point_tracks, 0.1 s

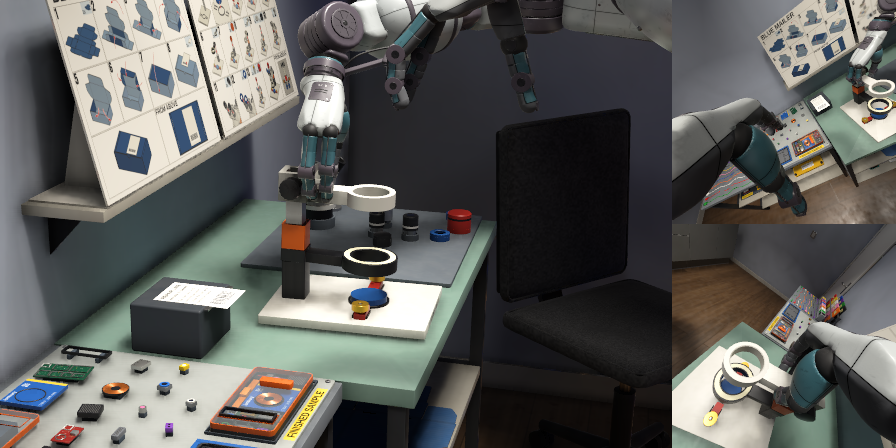R -17 -59 1740, -1 96 29, -22 28 -93, 25, tips 20 33 153, 29 79 155, 5 79 154. L 148 -148 1282, -1 95 30, 98 8 -21, 119, tips 22 14 152, 30 -130 154, 6 -130 154. Base. Camera 662, 1 -96 -30
0: (325.2, 108.6, 1.706)
1: (327.6, 181.2, 1.762)
2: (320.9, 188.4, 1.719)
3: (0.020, 0.033, 0.153)
4: (0.029, 0.079, 0.155)
5: (0.005, 0.079, 0.154)
10: (469.5, -13.0, 1.246)
11: (525.6, 97.0, 1.268)
12: (404.3, 90.4, 1.297)
13: (0.022, 0.014, 0.152)
14: (0.030, -0.130, 0.154)
15: (0.006, -0.130, 0.154)
base: (0.000, 0.000, 0.000)

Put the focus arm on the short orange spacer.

0: (325.4, 112.1, 1.708)
1: (326.7, 185.7, 1.757)
2: (322.1, 190.7, 1.728)
3: (0.025, 0.071, 0.139)
4: (0.029, 0.053, 0.145)
5: (0.006, 0.068, 0.149)
10: (469.6, -13.0, 1.246)
11: (525.7, 97.0, 1.268)
12: (404.4, 90.3, 1.297)
